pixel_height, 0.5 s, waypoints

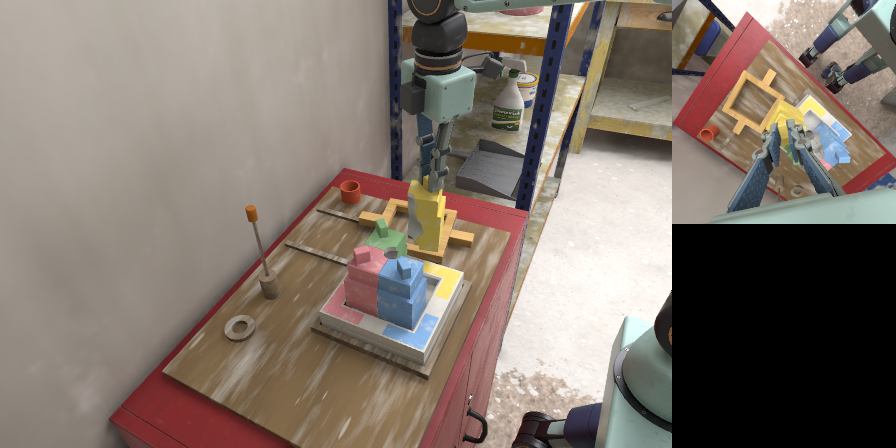R 114 450 650, -1 100 1, 46 1 -89, 13. Base. Camera 669, -6 64 77, 100 9 0

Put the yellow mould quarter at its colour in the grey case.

R435208210499522499487
